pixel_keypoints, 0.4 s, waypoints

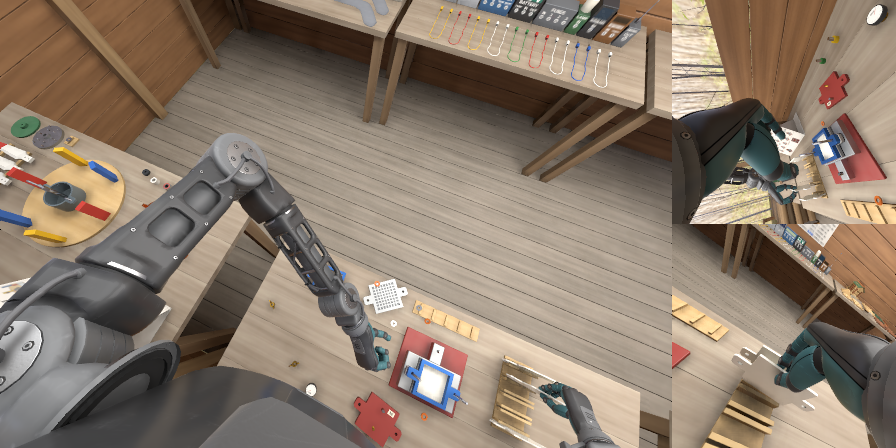R 627 506 719, -1 33 94, 42 -86 30, 0, tips 15 38 125, 22 52 125, 4 52 125, -13 51 122. L 132 334 633, 76 31 56, 14 -93 33, 29, tips 15 -16 124, 15 -77 126, 7 -44 74, -10 -41 66. Base. Camera 993, 0 -33 -94

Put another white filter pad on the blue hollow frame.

R780794372729772391731756396t501515495i499492497m500497498r501497498 L516686500549670502548706498t500501500i500500500m500500498r500500499 B500500500
